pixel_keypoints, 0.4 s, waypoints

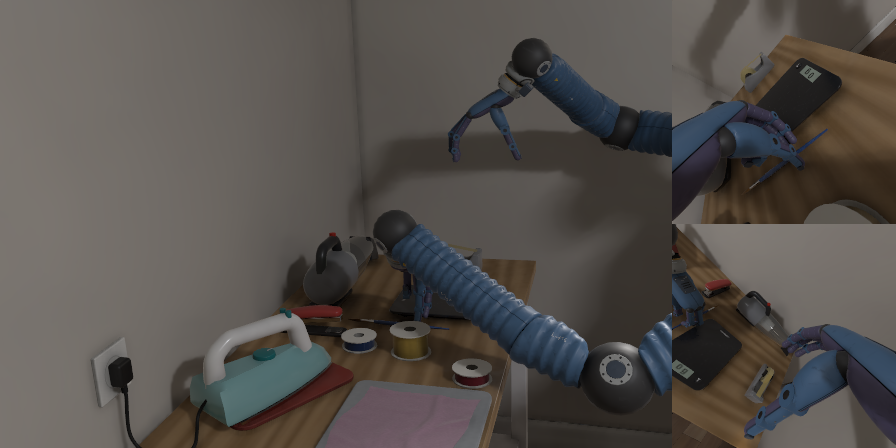R 342 -155 1796, 7 96 27, -95 -2 33, 116, tips 15 -27 139, 23 111 142, 6 111 142, -11 111 137. L 175 191 1667, 7 96 27, -32 28 -90, 22, tips 15 -23 144, 23 -60 142, 6 -60 142, -9 -32 71. Camera 684, -7 -96 -27

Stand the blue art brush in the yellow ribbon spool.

R647318500 L573544502574629504578620500t500500500i500500500m500500500r500500500
